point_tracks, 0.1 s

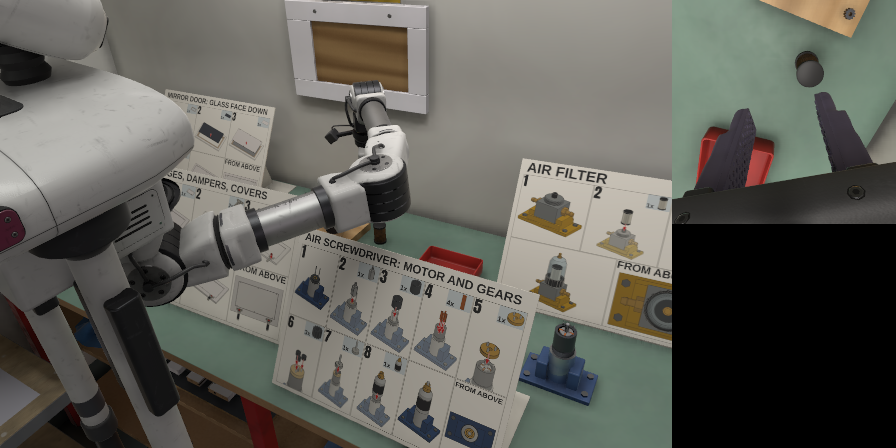R 83 -77 1306, 8 84 54, 5 -54 84, 46. Base. Camera 1638, -9 -83 -55
0: (368.4, 141.7, 1.242)
1: (371.0, 196.6, 1.279)
2: (371.0, 182.6, 1.334)
base: (0.000, 0.000, 0.000)

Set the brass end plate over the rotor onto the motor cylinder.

0: (356.6, 136.8, 1.272)
1: (361.8, 190.4, 1.310)
2: (357.6, 177.2, 1.365)
